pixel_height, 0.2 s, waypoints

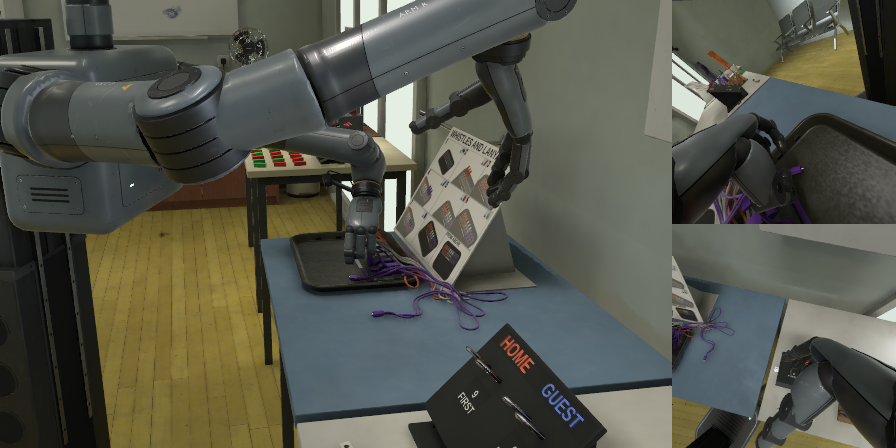R 146 173 824, -57 75 35, 79 61 0, 96, tips 17 -13 122, 29 106 123, 6 107 125, -18 107 121. L 36 513 1373, -3 100 -4, 8 4 100, 11, tips 17 -28 108, 26 -65 109, 6 -44 75, -13 -40 67. Base. Camera 558, 0 30 95, 100 1 0

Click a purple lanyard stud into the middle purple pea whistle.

R458154385t500500500i500500500m500500500r500500500 L355262043501505500499t500500500i500500500m500500500r500500499 B500500500
